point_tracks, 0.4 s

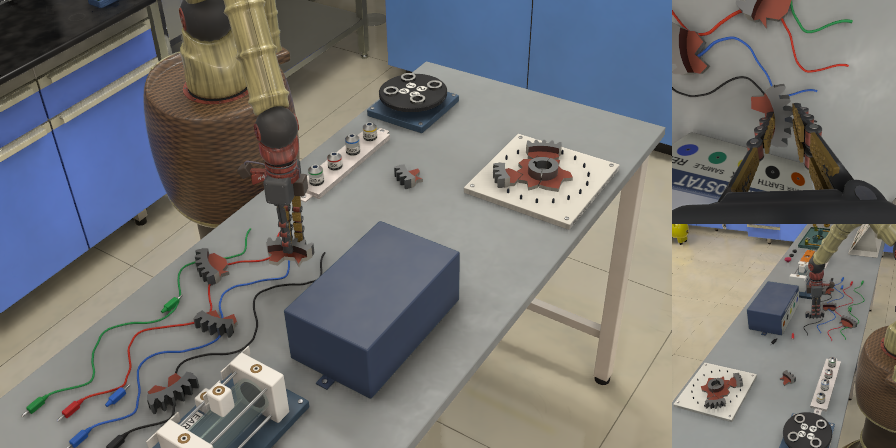R -96 32 1915, 6 78 62, 26 -61 75, 27. Base. Camera 1304, -7 -78 -62
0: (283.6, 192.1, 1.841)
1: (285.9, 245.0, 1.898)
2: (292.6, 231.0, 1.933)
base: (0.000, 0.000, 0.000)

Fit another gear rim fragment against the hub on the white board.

0: (333.0, 168.9, 1.891)
1: (336.6, 220.4, 1.949)
2: (337.4, 208.3, 1.982)
